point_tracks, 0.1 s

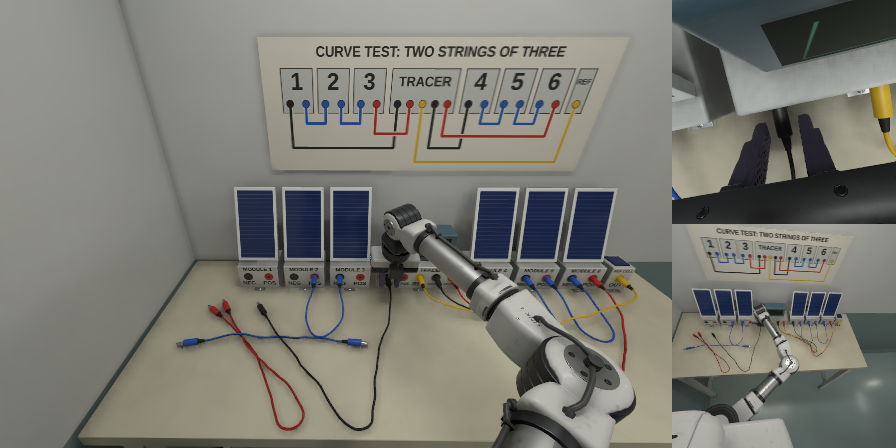R 140 153 781, 0 70 71, 100 0 -1, 29. Base. Head 0 30. Camera 569, 0 -87 -50
0: (394.6, 252.2, 0.695)
1: (378.9, 280.9, 0.781)
2: (397.4, 281.0, 0.780)
base: (0.000, 0.000, 0.000)
head: (0.000, 0.523)

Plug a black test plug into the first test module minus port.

0: (394.3, 249.1, 0.689)
1: (378.5, 278.5, 0.774)
2: (397.1, 278.6, 0.774)
head: (0.002, 0.524)
